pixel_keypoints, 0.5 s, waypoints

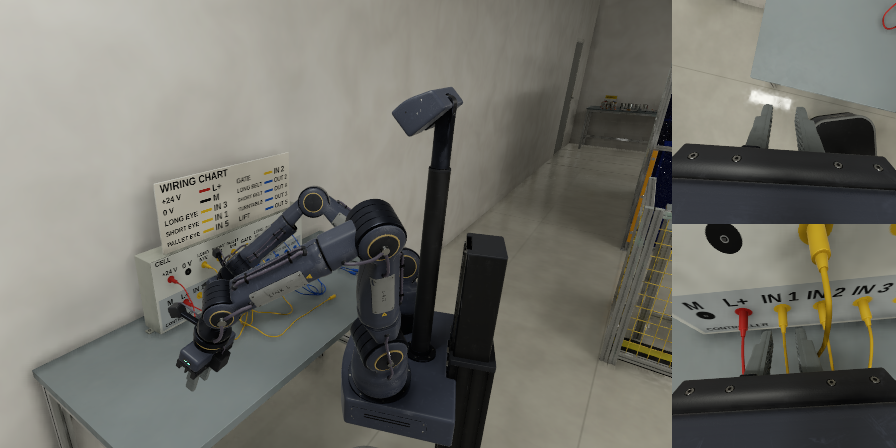R -439 237 1501, -61 47 64, 59 -28 76, 26. L -289 324 899, -35 80 49, 46 -32 83, 26. Base. Camera 890, 2 -93 -37

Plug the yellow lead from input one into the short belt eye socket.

R420576447401599458412592456 L374674499370719500354739500 B500500500
